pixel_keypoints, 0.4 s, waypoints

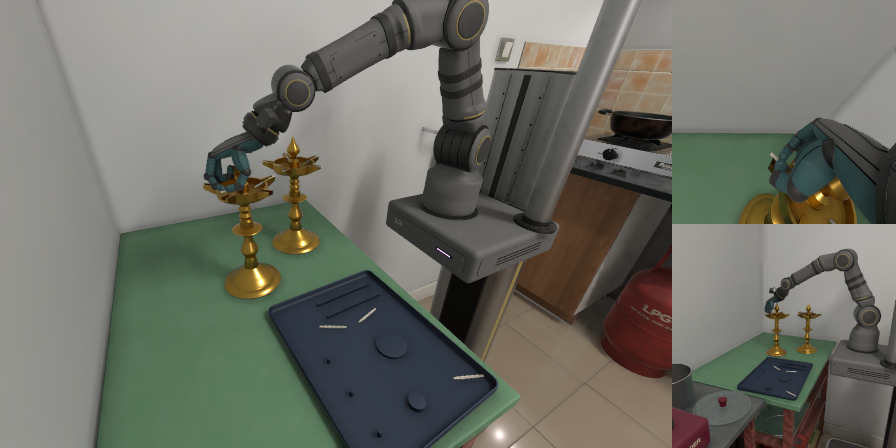R -197 -54 544, -10 98 15, -98 -12 17, 0, tips 15 32 90, 16 45 91, 6 37 54. Base. Camera 467, 4 -88 -48

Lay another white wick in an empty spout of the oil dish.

R394356505t500502499i501496498m500500501 B500500500
